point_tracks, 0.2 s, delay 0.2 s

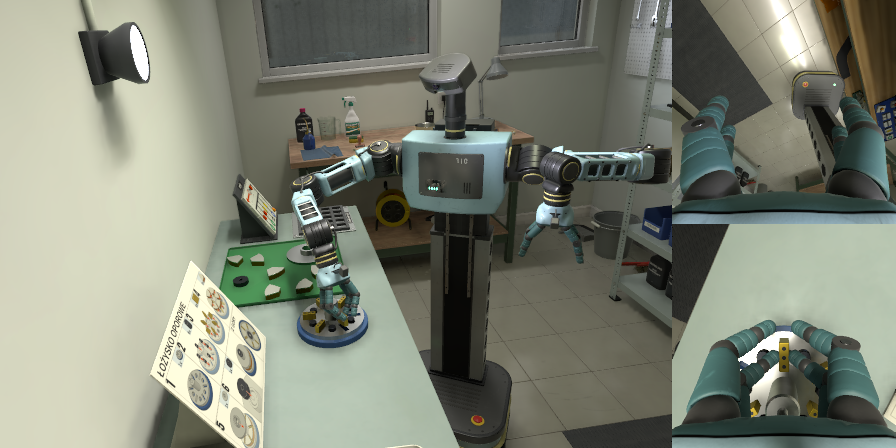R 22 234 1228, 32 95 -1, -84 28 -46, 15, tips 19 -16 131, 19 15 131, -19 11 129, -19 -12 129. L 542 70 1183, 8 91 40, -91 -10 41, 112, tips 19 66 131, 19 -66 131, -19 -66 131, -19 66 131. Base. Camera 783, -8 -92 -40
0: (328.9, 269.1, 1.229)
1: (349.1, 310.1, 1.236)
2: (338.0, 315.0, 1.220)
3: (0.019, -0.016, 0.131)
4: (0.019, 0.015, 0.131)
5: (-0.019, 0.011, 0.129)
6: (-0.019, -0.012, 0.129)
10: (554.8, 206.7, 1.136)
11: (521.9, 247.8, 1.210)
12: (579.1, 254.1, 1.156)
13: (0.019, 0.066, 0.131)
14: (0.019, -0.066, 0.131)
15: (-0.019, -0.066, 0.131)
16: (-0.019, 0.066, 0.131)
base: (0.000, 0.000, 0.000)

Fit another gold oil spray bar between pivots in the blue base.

0: (329.0, 269.8, 1.230)
1: (349.2, 310.8, 1.237)
2: (338.1, 315.7, 1.222)
5: (-0.019, -0.002, 0.123)
6: (-0.019, 0.002, 0.123)
10: (554.9, 206.8, 1.136)
11: (522.0, 247.8, 1.210)
12: (579.2, 254.2, 1.156)
